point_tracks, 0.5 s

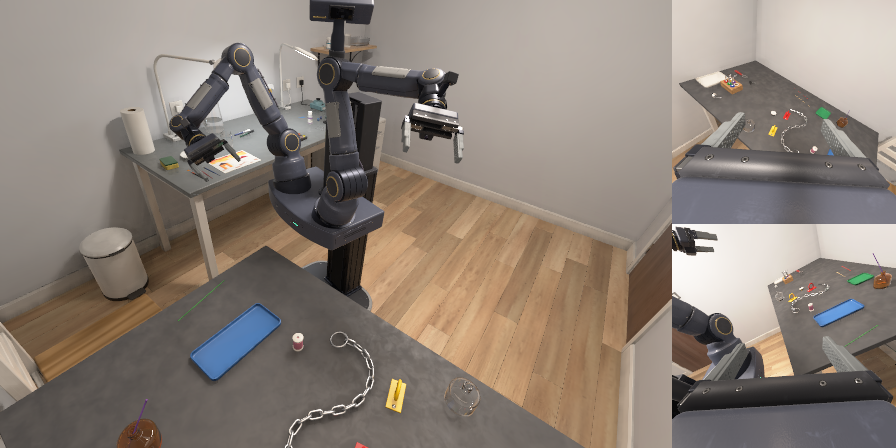R -367 -181 1038, 69 66 -31, -73 59 -35, 110. L 216 -163 728, -14 86 -50, -98 -20 -6, 110. Base. Camera 774, 6 -81 -59
0: (199.4, 144.3, 1.075)
1: (237.2, 155.7, 1.060)
2: (202.6, 177.3, 1.015)
10: (431.2, 113.3, 0.787)
11: (403.4, 144.1, 0.724)
12: (459.2, 156.2, 0.731)
base: (0.000, 0.000, 0.000)

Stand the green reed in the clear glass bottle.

0: (199.4, 143.9, 1.077)
1: (237.0, 155.2, 1.062)
2: (202.5, 176.7, 1.017)
10: (430.5, 112.4, 0.789)
11: (402.8, 142.9, 0.726)
12: (458.5, 154.9, 0.733)
base: (0.003, 0.015, 0.000)
